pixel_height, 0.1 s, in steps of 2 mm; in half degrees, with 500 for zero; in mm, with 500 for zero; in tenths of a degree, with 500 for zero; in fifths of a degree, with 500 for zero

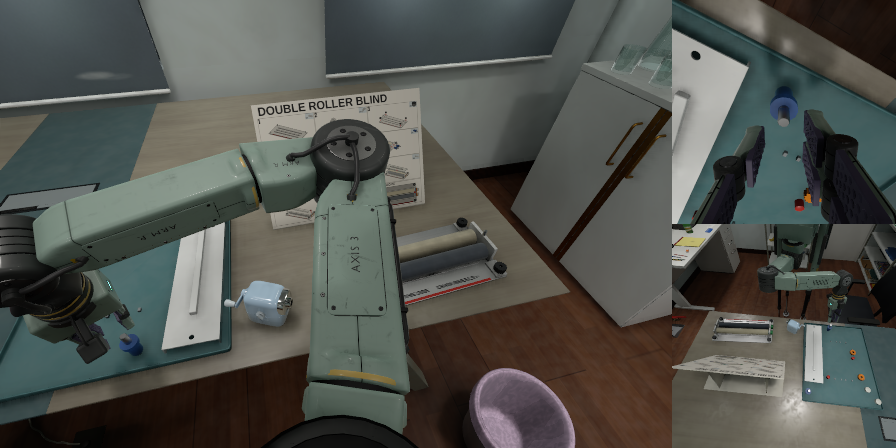R -360 482 249, -18 96 21, -76 0 -65, 30. Base. Head 2 45. Camera 1343, 0 70 71, 100 0 0

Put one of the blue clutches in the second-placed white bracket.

R116332420500500500500 B500500500 E501500
